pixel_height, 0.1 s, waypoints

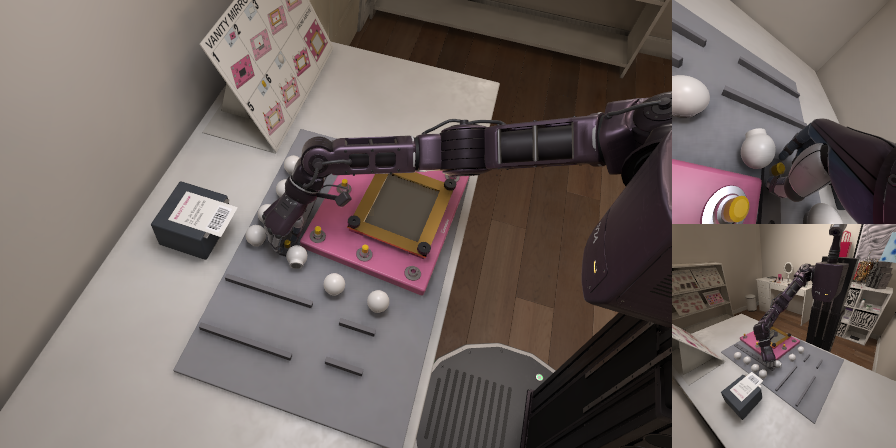R -62 910 587, 0 100 0, -72 0 -69, 14, tips 13 21 105, 13 58 106, 5 36 63, -8 34 56, -18 33 50. Base. Camera 943, 3 82 57, 100 -4 0

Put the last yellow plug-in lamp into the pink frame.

R285242033501500500490t500506500i500494500m500500500r500499499l500500500 B500500500
